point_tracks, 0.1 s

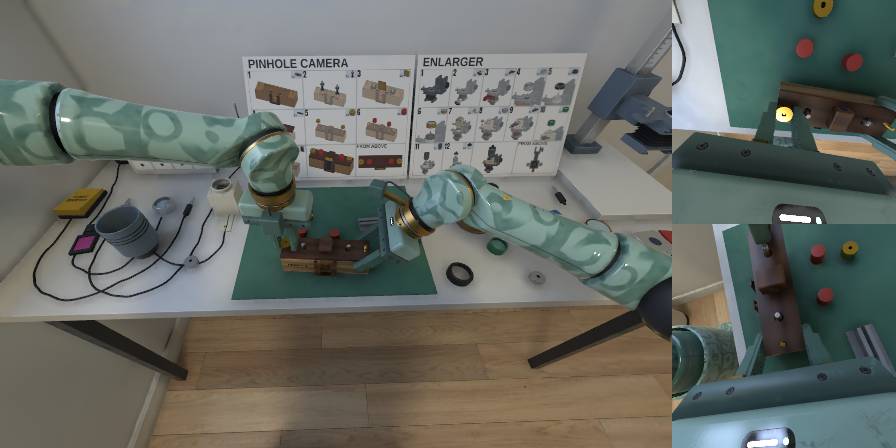R 50 59 522, -61 50 62, 5 -76 65, 48. L -96 36 505, 0 66 75, 99 8 -7, 21. Base. Head 2 49. Camera 473, 0 -66 -76
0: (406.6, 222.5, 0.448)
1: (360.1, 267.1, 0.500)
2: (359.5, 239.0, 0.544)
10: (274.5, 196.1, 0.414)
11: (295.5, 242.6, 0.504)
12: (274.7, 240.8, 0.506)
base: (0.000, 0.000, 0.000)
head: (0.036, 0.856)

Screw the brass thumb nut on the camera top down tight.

0: (406.5, 222.5, 0.449)
1: (360.0, 264.9, 0.504)
2: (359.4, 240.9, 0.541)
10: (274.0, 196.1, 0.415)
11: (289.4, 243.0, 0.504)
12: (280.1, 240.2, 0.508)
